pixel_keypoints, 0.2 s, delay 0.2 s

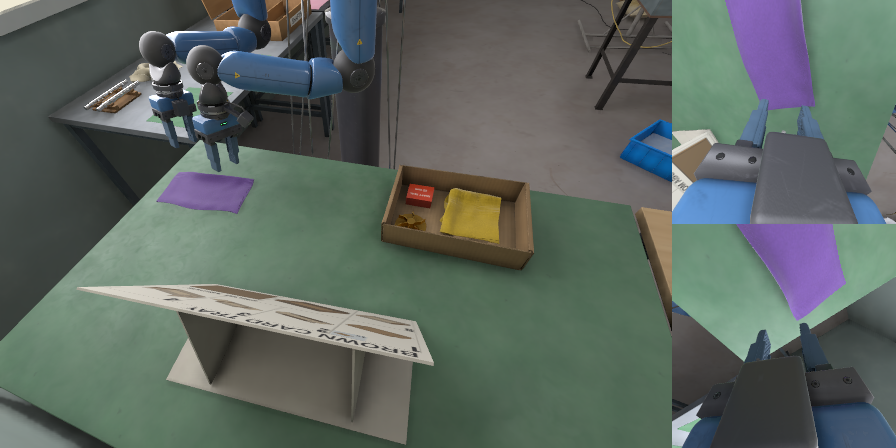R -428 -237 876, -4 78 63, -62 48 -63, 44. L -281 -158 793, -6 76 65, 61 -49 62, 44. Base. Camera 578, -9 -64 -76

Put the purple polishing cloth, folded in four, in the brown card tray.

R338308482365367486342377501 L362349463388409471363422485 B500500500
